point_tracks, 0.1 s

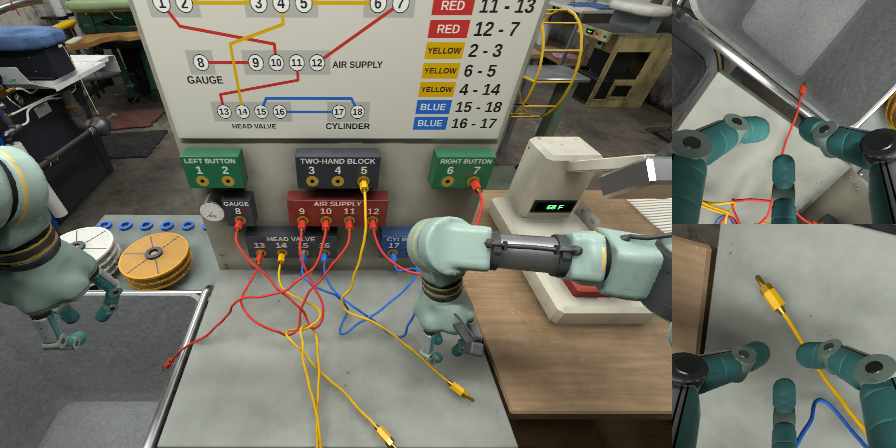R 195 224 594, 19 82 54, -94 0 34, 24, tips 0 -21 146, 16 10 146, -18 10 146. L -357 138 464, -13 72 68, -93 -33 17, 26, tips 0 21 146, 18 -10 146, -18 -11 146. Base. Head 0 40. Camera 1534, 0 -76 -65
0: (441.4, 300.9, 0.530)
1: (455.7, 348.5, 0.587)
2: (430.1, 345.2, 0.602)
3: (0.000, -0.021, 0.146)
4: (0.016, 0.010, 0.146)
5: (-0.018, 0.010, 0.146)
10: (41.4, 267.3, 0.382)
11: (69.0, 314.6, 0.468)
12: (95.4, 326.9, 0.460)
13: (0.000, 0.021, 0.146)
14: (0.018, -0.010, 0.146)
15: (-0.018, -0.011, 0.146)
base: (0.000, 0.000, 0.000)
head: (0.002, 0.703)

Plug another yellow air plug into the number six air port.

0: (431.1, 311.7, 0.568)
1: (457.6, 366.0, 0.595)
2: (434.0, 357.6, 0.628)
3: (0.000, -0.022, 0.147)
4: (0.018, 0.010, 0.146)
5: (-0.019, 0.011, 0.147)
10: (41.0, 267.4, 0.382)
11: (68.8, 314.7, 0.468)
12: (95.2, 327.0, 0.460)
14: (0.018, -0.011, 0.146)
